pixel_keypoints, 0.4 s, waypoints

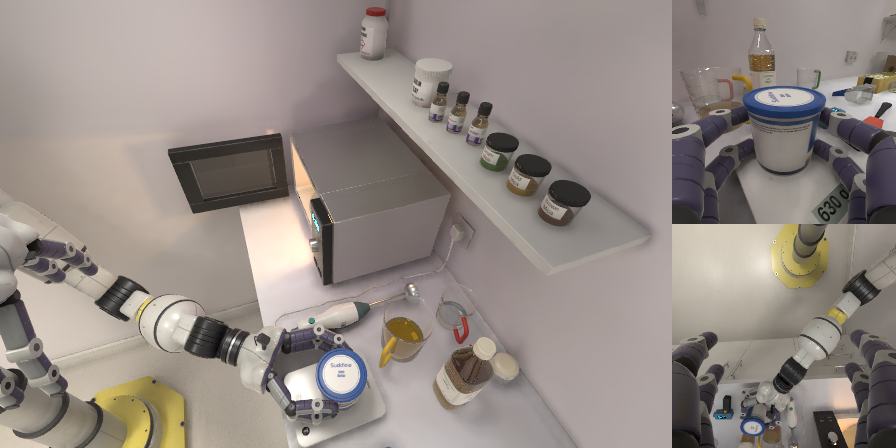R -495 173 570, -1 70 71, -29 -69 67, 202, tips 29 -117 235, 29 116 235, -29 116 235, -29 -116 235. L -1 374 772, 96 27 -11, -27 69 -67, 99, tips 29 62 234, 29 -62 235, -29 -58 234, -29 59 235. Camera 842, 1 -70 -71

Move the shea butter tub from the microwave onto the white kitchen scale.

R171587500i500500500m500500500r500500500 L452708501490781490506689511t500514500i500485500m500482500r500518500
